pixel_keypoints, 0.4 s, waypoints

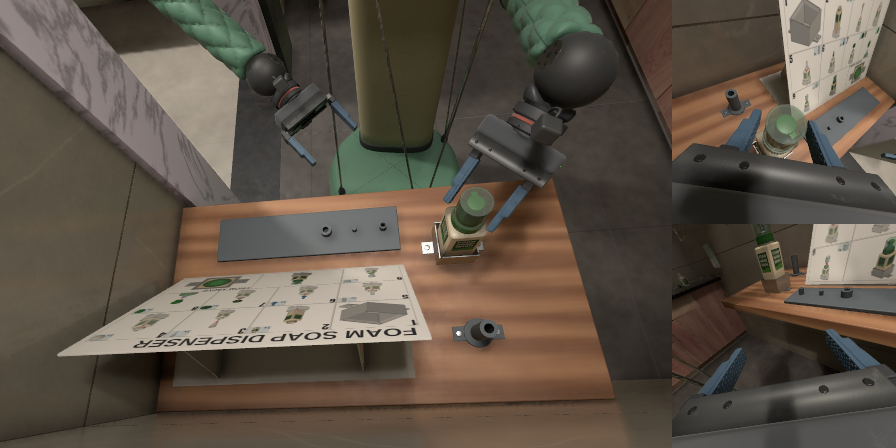R -9 -175 791, 68 72 -8, -73 67 -17, 110. L 198 -22 537, -46 80 39, -74 -59 32, 61. Camera 690, -12 -37 -92

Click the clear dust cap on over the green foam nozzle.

R457319500 L713323459
